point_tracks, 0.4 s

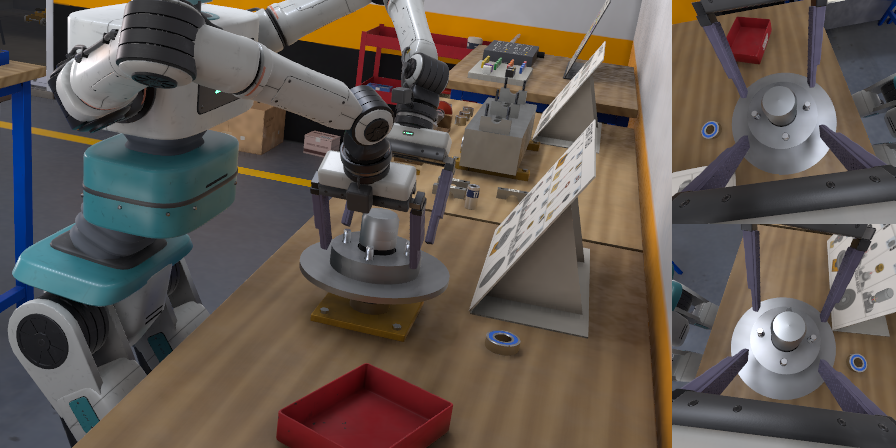R 51 37 1350, 5 68 73, 94 20 -26, 128. L 84 5 1447, -24 96 -12, -94 -21 26, 128. Base. Camera 625, 10 -93 -35
0: (366.6, 190.6, 1.263)
1: (322.4, 237.2, 1.369)
2: (416.6, 257.8, 1.331)
10: (405.0, 154.8, 1.461)
11: (344.0, 216.5, 1.467)
12: (432.1, 235.6, 1.428)
base: (0.000, 0.000, 0.000)

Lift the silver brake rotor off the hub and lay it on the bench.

0: (365.8, 207.4, 1.285)
1: (322.6, 252.0, 1.391)
2: (415.2, 272.6, 1.353)
10: (399.9, 173.5, 1.459)
11: (338.9, 235.4, 1.464)
12: (427.1, 254.8, 1.425)
